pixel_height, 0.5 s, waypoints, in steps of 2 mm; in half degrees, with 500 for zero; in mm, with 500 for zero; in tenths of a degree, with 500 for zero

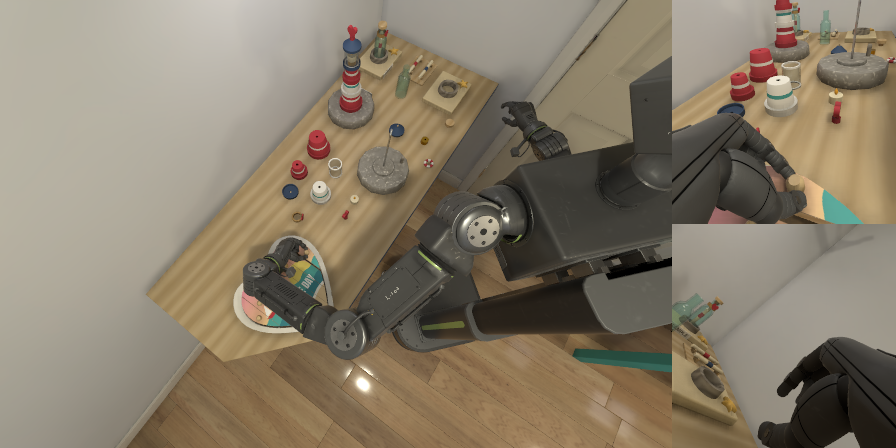R 534 831 694, -16 71 69, -31 -70 65, 16, tips 13 20 104, 13 59 105, 6 37 62, -8 34 55, -18 33 50. L -124 898 241, 56 82 5, 8 0 -100, 5, tips 13 -26 104, 14 -50 106, 6 -37 56, -8 -35 50, -18 -34 46. Base. Camera 1792, -3 94 35, 100 3 0

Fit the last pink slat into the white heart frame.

R503112481500500500501t500500500i500500500m500500500r500500500l500500501 L304253436499499500495t500494499i501506498m500500500r500500500l500500500 B500500500
